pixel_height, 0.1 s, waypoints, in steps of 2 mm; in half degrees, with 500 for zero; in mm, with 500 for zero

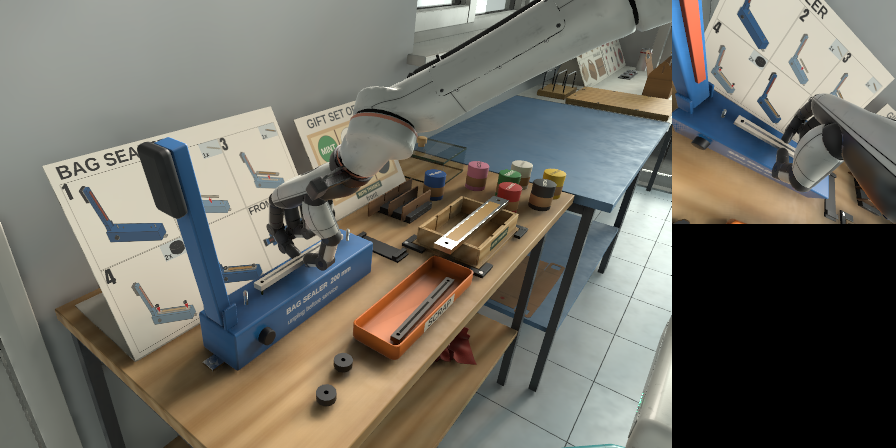R -43 444 662, 2 100 0, -76 2 65, 2, tips 25 49 154, 26 82 157, 9 64 89, -15 61 79, -31 60 72. Camera 1222, 1 49 87, 100 -2 0

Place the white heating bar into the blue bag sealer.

R304264386500501500498t501506498i501494497m500499501r500501500l501499501
